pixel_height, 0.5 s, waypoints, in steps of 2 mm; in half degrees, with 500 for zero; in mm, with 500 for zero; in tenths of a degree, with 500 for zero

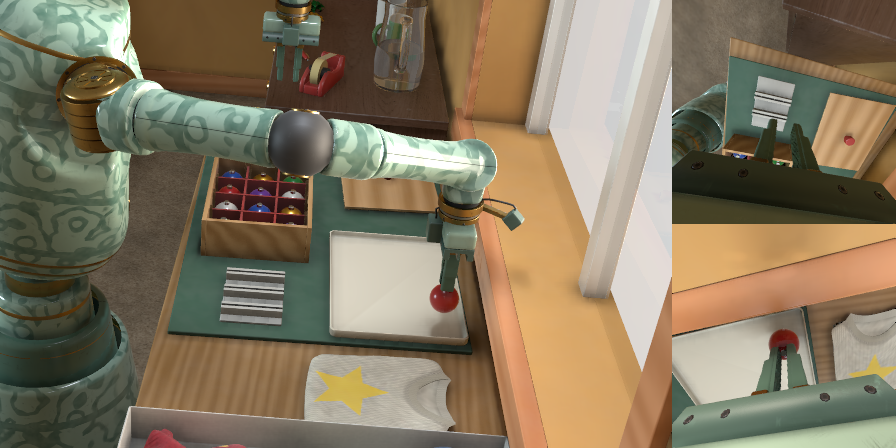R 262 901 1372, 0 100 0, 0 0 -100, 10. L -23 809 1946, 0 100 0, 100 0 1, 20. Base. Camera 1768, 5 51 86, 100 -9 0

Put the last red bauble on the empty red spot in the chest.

R405235458500500500498 L287073479 B500500500
